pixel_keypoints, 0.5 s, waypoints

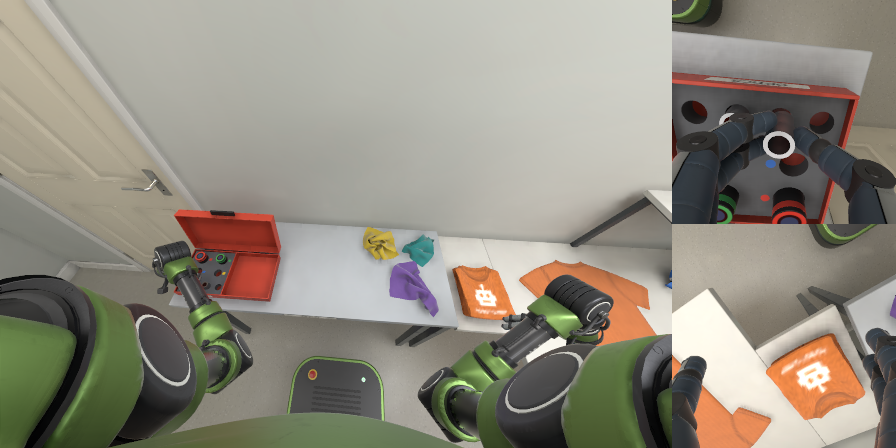R 557 313 622, 0 59 81, -87 -40 29, 126, tips 0 -75 146, 12 74 147, -12 74 147. L -555 220 849, 0 59 81, -100 -6 4, 13, tips 0 15 145, 12 -14 147, -12 -17 146. Base. Camera 881, 0 -59 -81

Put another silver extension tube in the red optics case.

R735653499728689500669646500m500500500 L336566506353586505357585505t500486494i500512495m500511496 B500500500
